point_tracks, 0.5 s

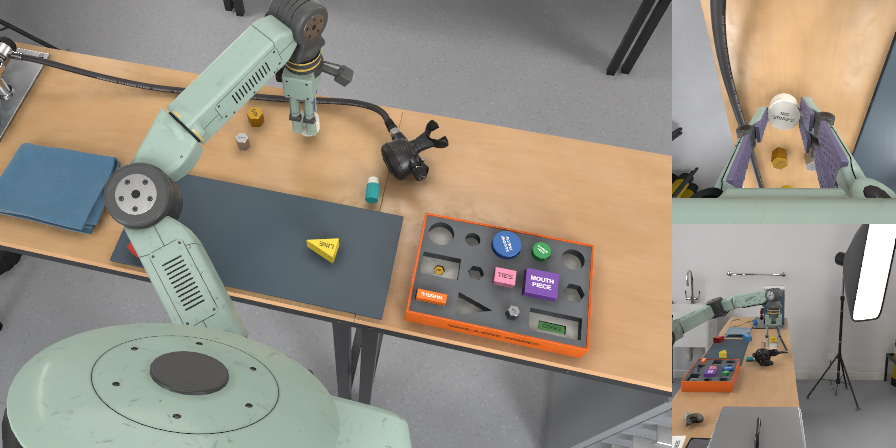R -53 -204 1169, 2 47 88, -23 86 -45, 40. Camera 1000, -2 -46 -89
0: (302.6, 70.6, 1.063)
1: (310.7, 101.8, 1.183)
2: (302.8, 127.0, 1.156)

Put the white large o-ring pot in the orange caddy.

0: (302.3, 66.8, 1.055)
1: (309.9, 100.2, 1.173)
2: (303.0, 122.2, 1.149)
